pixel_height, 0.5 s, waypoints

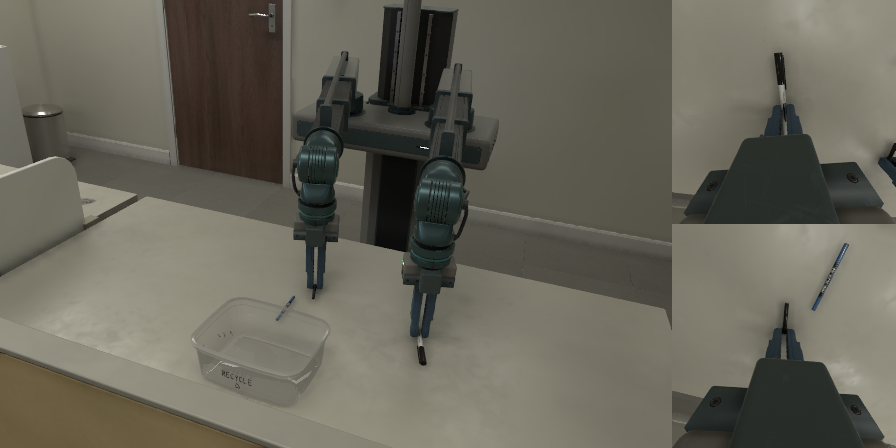R -15 558 869, 1 100 0, -100 1 5, 7. L 168 558 733, -1 100 0, -100 -1 4, 7. Camera 572, 2 45 90, 100 -5 0

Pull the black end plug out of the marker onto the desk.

R314281014500500500521 L419328014500500500521
